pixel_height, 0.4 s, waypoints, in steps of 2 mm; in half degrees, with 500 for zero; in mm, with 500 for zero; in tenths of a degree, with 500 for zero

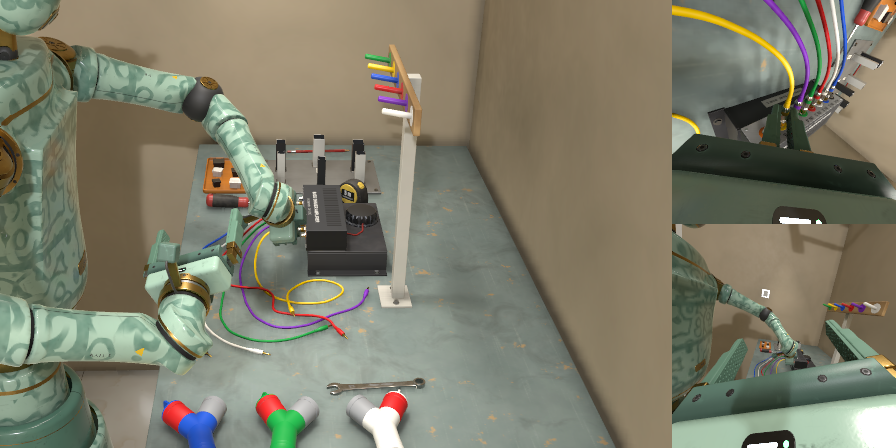R -179 624 1159, 2 -26 97, 91 -39 -12, 110. L -58 901 1690, 21 67 71, -5 -72 70, 10. Base. Camera 1759, 2 46 89, 100 -3 0

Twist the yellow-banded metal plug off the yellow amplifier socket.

R198228568 L292227429461500497490 B500500500
